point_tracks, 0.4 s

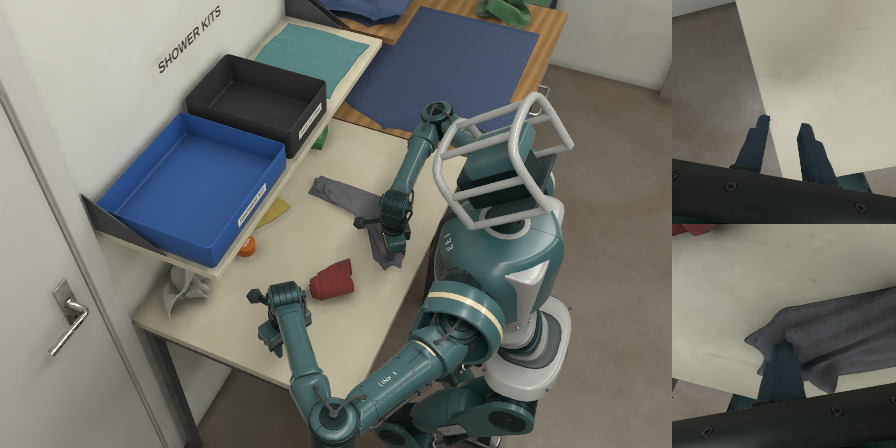R 143 84 1854, 1 63 78, -17 -76 62, 0. L -113 274 1568, -5 61 79, 76 -49 42, 30. Base. Camera 2255, -1 -65 -76
0: (391.7, 226.3, 1.761)
1: (389.9, 257.7, 1.848)
2: (388.3, 251.8, 1.860)
10: (284.0, 319.0, 1.473)
11: (293.5, 339.3, 1.579)
12: (275.7, 352.0, 1.557)
base: (0.000, 0.000, 0.000)

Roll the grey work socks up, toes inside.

0: (393.2, 225.2, 1.748)
1: (391.1, 256.5, 1.836)
2: (389.3, 249.8, 1.850)
10: (283.9, 318.8, 1.473)
11: (293.4, 339.2, 1.578)
12: (275.6, 351.9, 1.557)
